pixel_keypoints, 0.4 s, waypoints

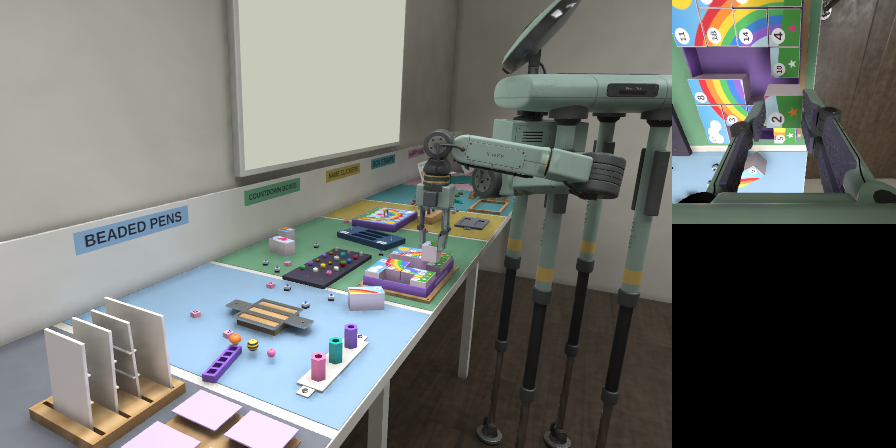R 244 45 1159, -1 97 26, 87 14 -47, 38. Base. Camera 460, 1 -97 -26

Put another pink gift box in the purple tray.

R598462501585528500605533503 B500500500
